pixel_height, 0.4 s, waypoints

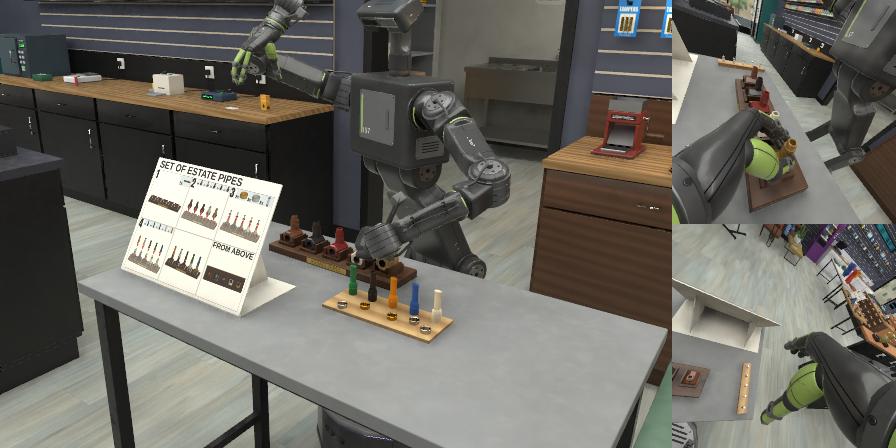R -205 194 1713, 0 100 0, -83 0 -55, 96, tips 15 -12 123, 21 106 124, 4 106 125, -13 107 122, -28 104 102. L 132 556 1398, 54 55 64, 75 2 -66, 14, tips 15 -31 124, 23 -60 125, 5 -62 125, -10 -43 55, -22 -42 51. Base. Camera 642, 0 34 94, 100 -1 0

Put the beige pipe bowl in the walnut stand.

R259078448500500500500 L388250074500500500486t500474490i499513494m500513494r500500500l500500500 B500500500
